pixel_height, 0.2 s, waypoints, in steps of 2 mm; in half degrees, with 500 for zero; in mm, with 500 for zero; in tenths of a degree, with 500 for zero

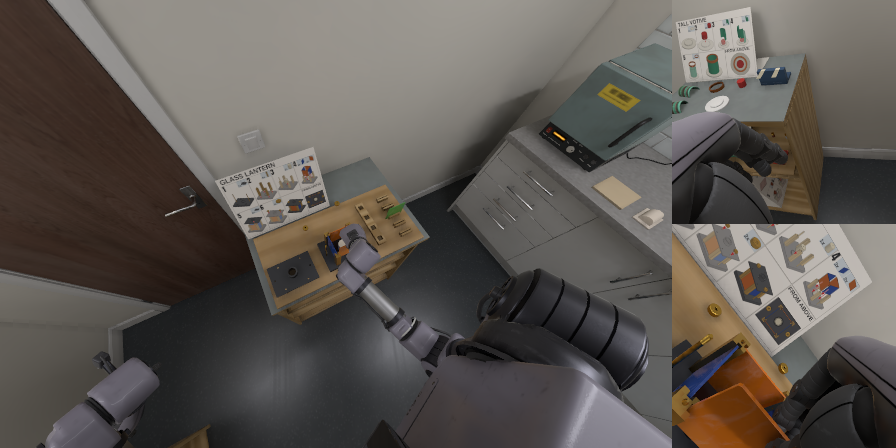R 62 780 331, 24 96 17, -48 -3 88, 0, tips 15 39 124, 21 52 126, 5 52 125, -12 43 56, -28 41 50. L -479 662 -106, -25 94 23, 53 -7 84, 96, tips 15 12 123, 26 -105 124, 5 -106 125, -16 -106 122, -40 -102 103. Base. Camera 1822, 0 88 47, 100 0 0

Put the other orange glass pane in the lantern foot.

R351245505500500500500t503523490i499486494m500491496r500500500l500500500 L135391580 B500500500
